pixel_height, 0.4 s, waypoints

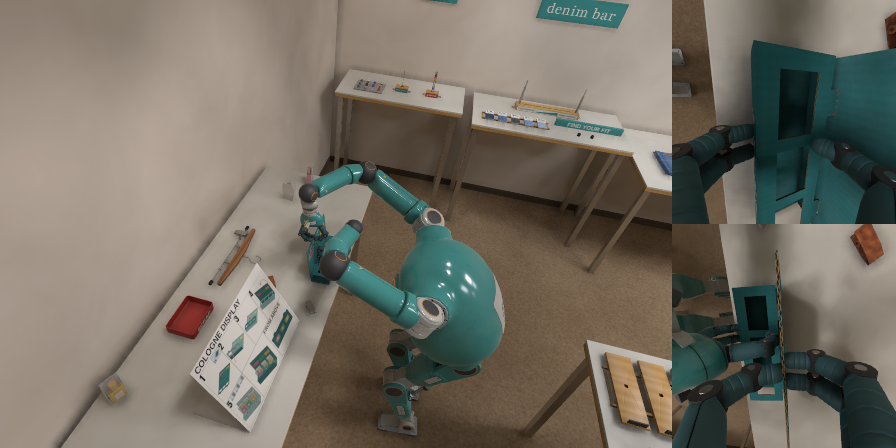R -22 1166 1193, 11 99 -3, -96 12 26, 0, tips 0 -7 127, 12 7 129, -12 7 129. L 41 1270 1169, -36 93 9, -90 -37 24, 56, tips 0 36 134, 12 -37 135, -12 -37 136. Base. Camera 1307, 4 67 74, 100 -6 0

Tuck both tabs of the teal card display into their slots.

R313241135500500499500t500509495i500492496m500491496 L327263034500500500485t500500500i500504499m500504499 B500500500
